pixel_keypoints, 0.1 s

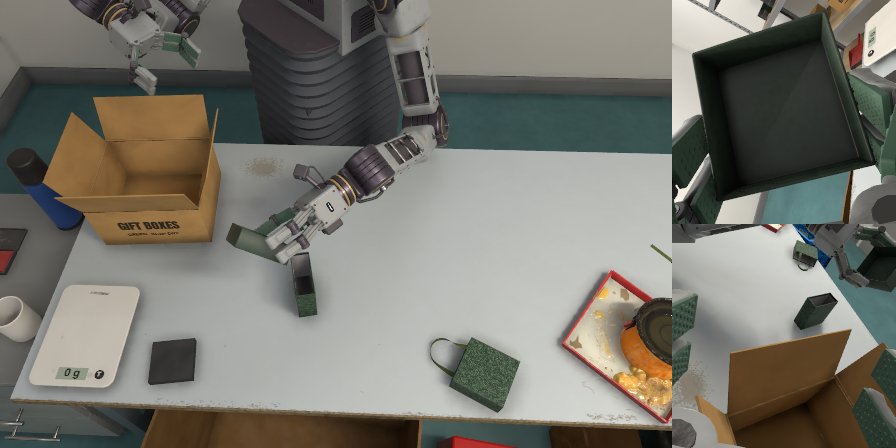R -331 -313 1010, 73 68 5, -55 63 -56, 112. L -116 36 849, -77 59 -24, -37 -10 92, 90. Camera 968, -1 -57 -82

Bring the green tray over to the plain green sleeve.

R309229467374272482333315473 L486443519429489538434505545
